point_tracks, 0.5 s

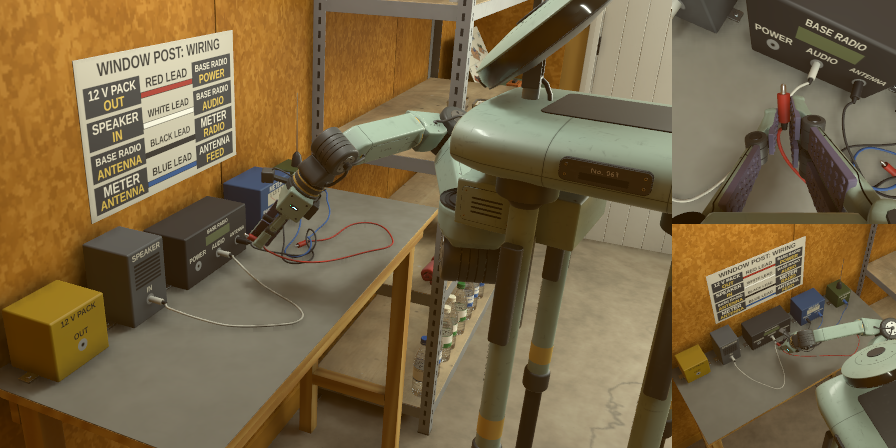R -150 28 1395, -60 67 44, 6 -51 86, 11. Base. Camera 1531, 3 -92 -39
0: (295.3, 196.2, 1.342)
1: (260.2, 240.7, 1.382)
2: (262.5, 232.6, 1.408)
base: (0.000, 0.000, 0.000)

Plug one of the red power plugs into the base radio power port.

0: (244.4, 217.0, 1.328)
1: (220.8, 264.3, 1.379)
2: (226.0, 260.4, 1.396)
